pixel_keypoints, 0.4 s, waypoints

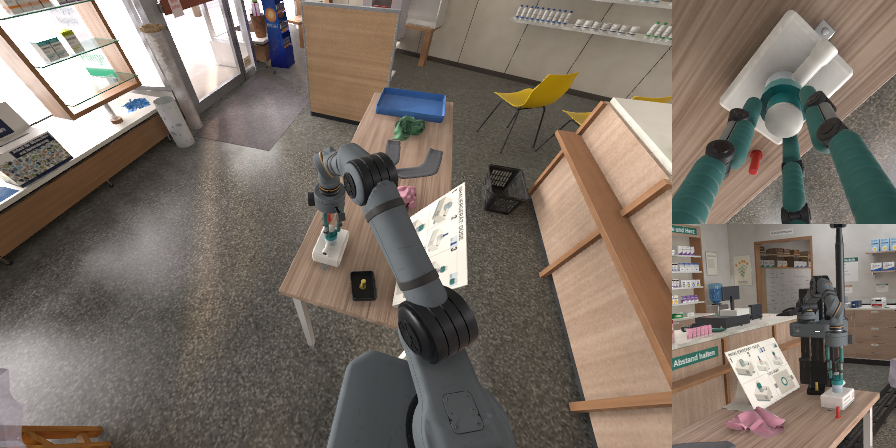R -20 19 927, 0 64 77, -40 71 -58, 43. Base. Camera 865, 0 -63 -77

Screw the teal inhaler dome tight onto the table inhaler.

R493473500496500493491512507 B500500500
